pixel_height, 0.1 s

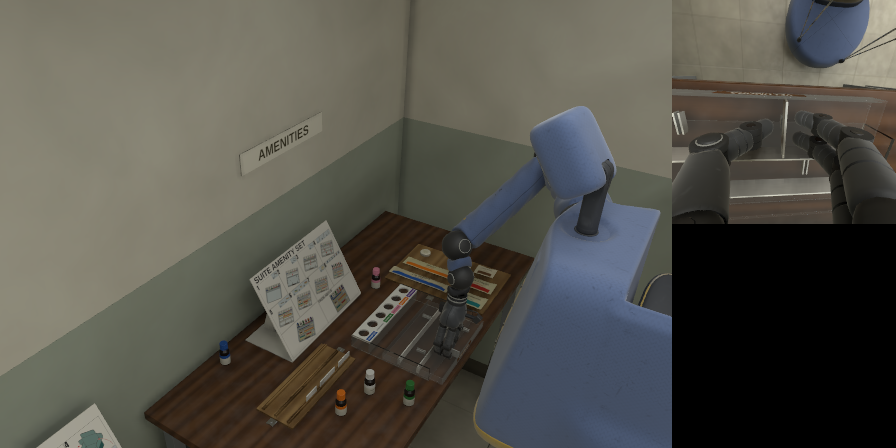R 356 1340 1469, -6 100 -7, -56 -9 -83, 26, tips 0 -26 176, 15 23 178, -15 23 178. Base. Camera 1365, 0 52 86, 100 0 0

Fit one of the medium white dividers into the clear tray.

R447347025500500500506t500496500i500502500m500503500 B500500500
